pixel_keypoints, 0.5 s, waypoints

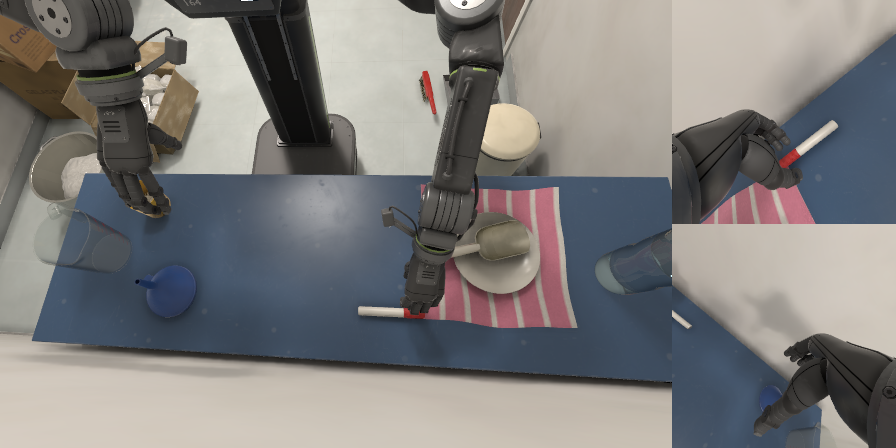R -234 -68 485, 9 32 94, -6 95 -32, 81, tips 13 -10 103, 18 89 104, 3 90 105, -11 90 102, -24 88 86. L 133 119 649, -2 30 95, 11 -95 30, 34, tips 13 -16 104, 18 -63 106, 3 -63 105, -10 -63 102, -23 -64 92. Camera 750, -9 -33 -94

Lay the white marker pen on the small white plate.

R273351501341380501326476501 L535615536537607526533645528t500499500i500501499m500502500r500501500l500500500
